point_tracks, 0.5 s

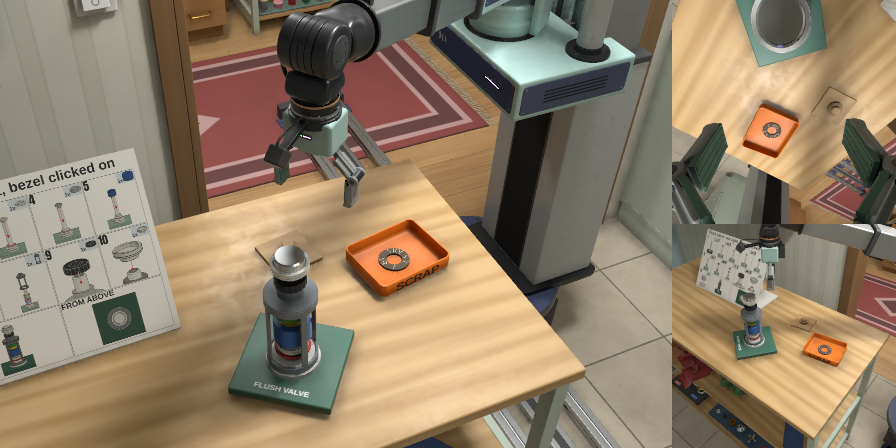R -28 -45 1149, -1 75 66, -89 -31 34, 96. Camera 1021, 1 -75 -66
0: (314.3, 118.8, 1.070)
1: (352.3, 202.8, 1.130)
2: (279.0, 178.5, 1.169)

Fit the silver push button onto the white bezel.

0: (325.0, 102.8, 1.085)
1: (362.2, 186.4, 1.145)
2: (289.5, 162.9, 1.185)
